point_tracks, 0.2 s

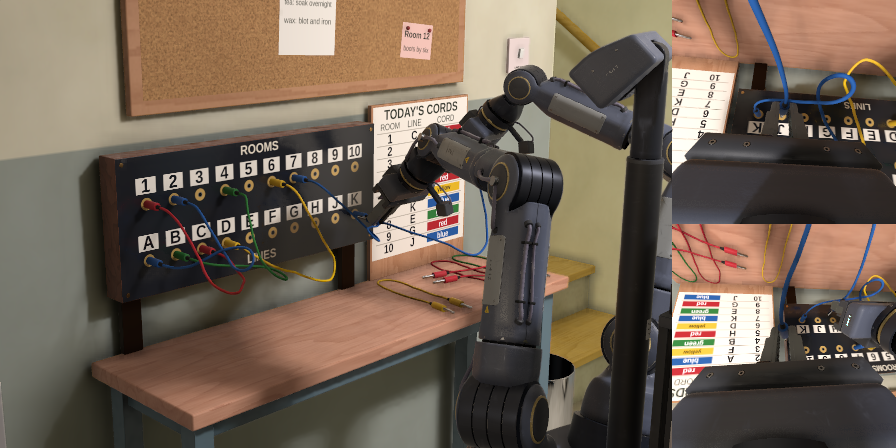R 231 -117 1902, -55 64 54, -57 19 -80, 12. L 82 -13 1866, -49 57 66, -72 16 -68, 13. Base. Camera 630, 0 -97 -24
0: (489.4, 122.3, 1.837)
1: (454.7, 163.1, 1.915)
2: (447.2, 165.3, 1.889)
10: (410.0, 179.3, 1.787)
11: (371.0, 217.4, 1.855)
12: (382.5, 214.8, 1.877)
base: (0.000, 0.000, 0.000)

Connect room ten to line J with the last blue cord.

0: (489.5, 120.2, 1.841)
1: (451.6, 160.2, 1.912)
2: (447.3, 161.7, 1.896)
10: (404.1, 189.4, 1.801)
11: (367.8, 226.1, 1.874)
12: (374.8, 224.4, 1.888)
